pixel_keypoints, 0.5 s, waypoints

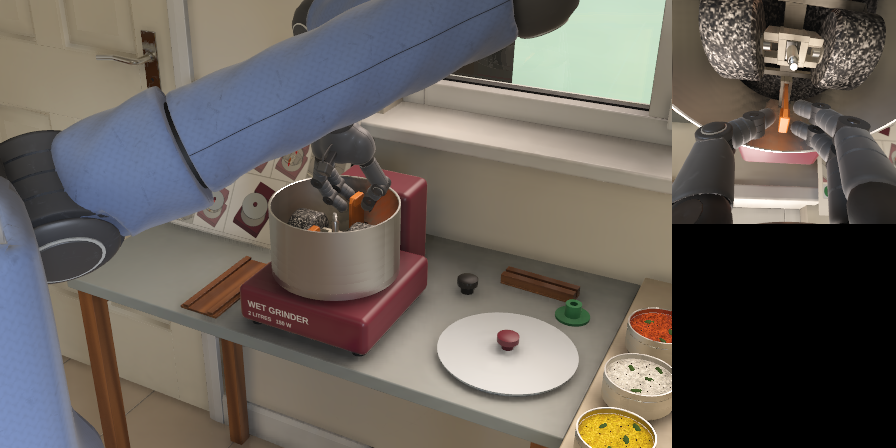R 34 -45 1563, 17 68 71, -88 -21 42, 21, tips 0 -23 176, 15 21 179, -15 21 178. Base. Camera 867, -2 -89 -46

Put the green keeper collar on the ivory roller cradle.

R522342482546427482515419483t500492500i500508499m500509500 B500500500
